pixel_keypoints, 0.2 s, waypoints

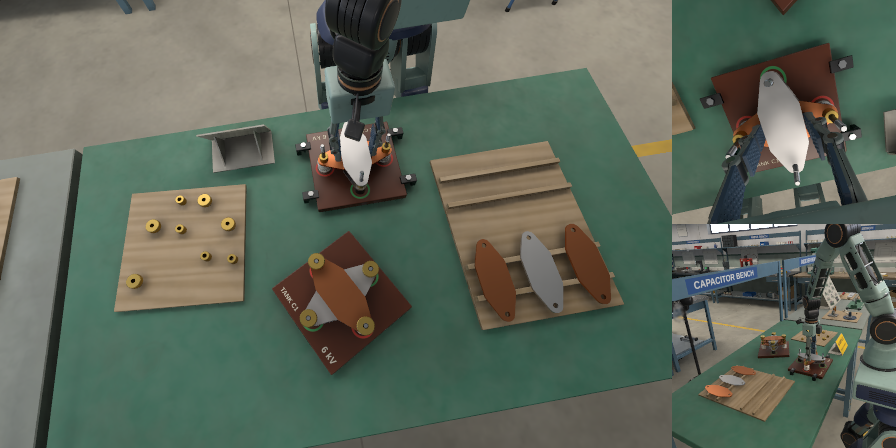R 39 -152 610, 3 33 94, -99 16 -3, 59. Base. Camera 602, -3 -33 -94

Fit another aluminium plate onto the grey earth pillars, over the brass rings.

R521324500539381500497390500
